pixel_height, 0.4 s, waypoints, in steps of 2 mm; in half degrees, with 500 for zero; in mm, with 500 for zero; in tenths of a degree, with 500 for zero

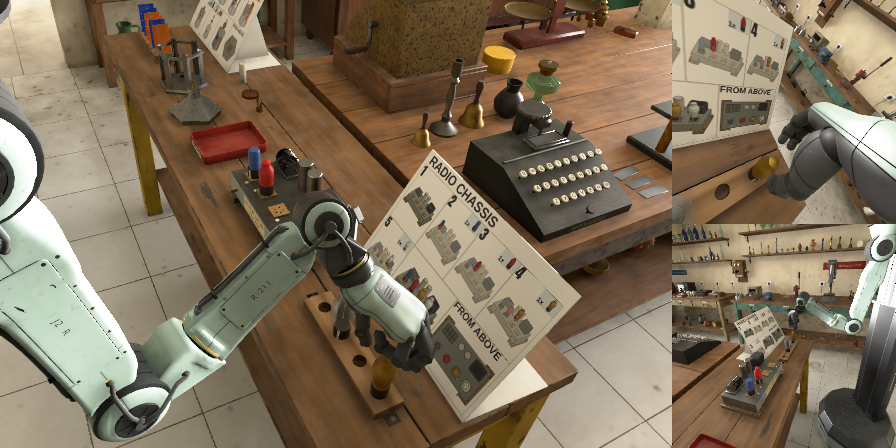R 135 737 559, 0 100 0, 90 0 -44, 55, tips 20 19 148, 31 93 150, 8 93 149, -13 48 80. Base. Camera 1683, 5 65 76, 100 -7 0

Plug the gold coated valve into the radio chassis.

R383366445500500500499t500500500r500500500 B500500500
